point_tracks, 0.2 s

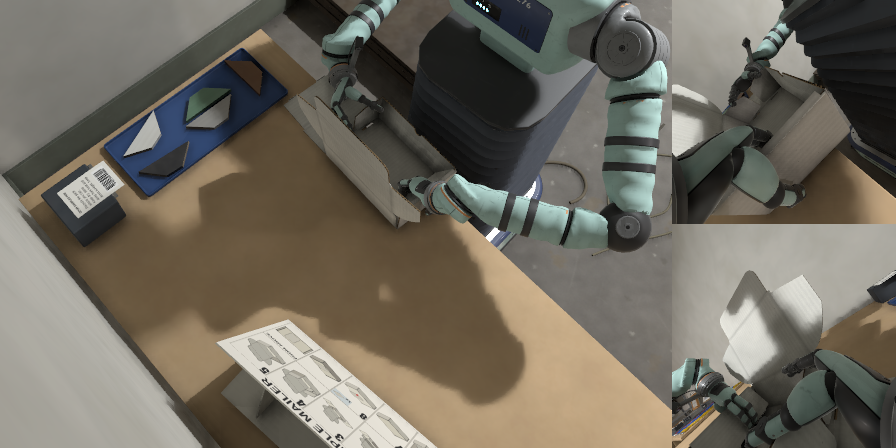R 60 -221 1532, 69 68 -25, -71 59 -38, 78, tips 16 -5 105, 18 84 106, 8 87 105. L 179 -42 1511, 3 44 90, 65 68 -35, 49, tips 12 -18 104, 18 -79 104, 3 -80 105. Base. Camera 2194, 1 -40 -92
0: (324.6, 84.3, 1.562)
1: (379.0, 107.4, 1.550)
2: (347.0, 132.0, 1.513)
3: (0.016, -0.005, 0.105)
4: (0.018, 0.084, 0.106)
5: (0.008, 0.087, 0.105)
10: (424.7, 174.5, 1.403)
11: (431.2, 214.1, 1.498)
12: (408.5, 192.1, 1.523)
13: (0.012, -0.018, 0.104)
14: (0.018, -0.079, 0.104)
15: (0.003, -0.080, 0.105)
base: (0.000, 0.000, 0.000)

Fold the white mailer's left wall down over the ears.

0: (324.7, 85.8, 1.566)
1: (379.3, 108.3, 1.553)
2: (346.9, 133.5, 1.518)
3: (0.012, -0.007, 0.105)
4: (0.018, 0.086, 0.105)
5: (0.003, 0.086, 0.105)
10: (427.3, 177.9, 1.402)
11: (429.9, 214.0, 1.502)
12: (412.1, 196.3, 1.519)
13: (0.013, -0.020, 0.104)
14: (0.018, -0.076, 0.105)
15: (0.003, -0.079, 0.106)
